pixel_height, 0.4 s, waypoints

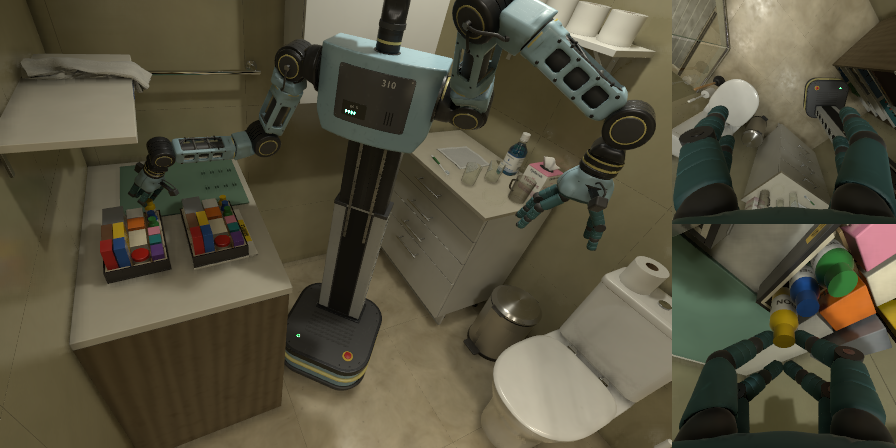R -529 746 933, -46 88 14, -30 0 -96, 17, tips 18 -16 130, 19 17 131, -19 7 128, -19 -9 128. L 497 402 539, 0 100 0, -94 0 35, 112, tips 19 66 131, 19 -66 131, -19 -66 131, -19 66 131. Base. Camera 863, 8 64 77, 99 -13 0

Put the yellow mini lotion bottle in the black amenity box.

R144202092500500500485t500506498i500490497m500500500r500500499 L555227461 B500500500
